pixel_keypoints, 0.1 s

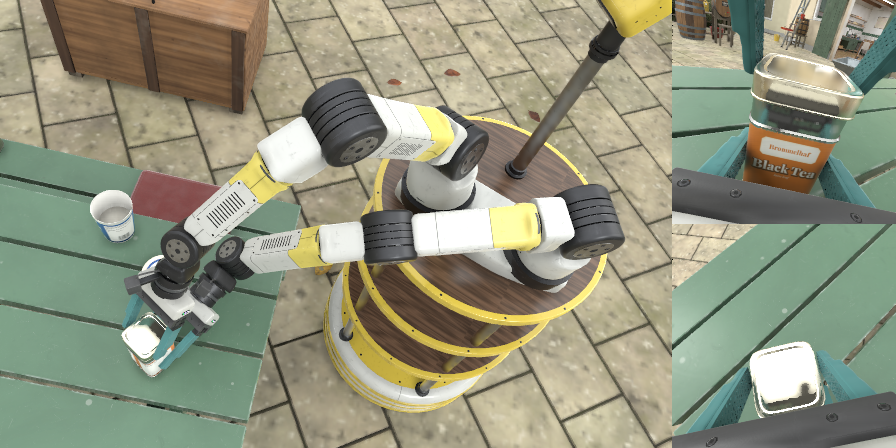R -377 222 1108, -46 73 50, -74 -63 24, 81. L -388 265 1187, -67 73 -16, -74 -63 24, 73. Camera 1244, 16 -51 -85

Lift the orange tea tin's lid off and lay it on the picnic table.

R327601490324687491293639489 L356622500303665500330706501
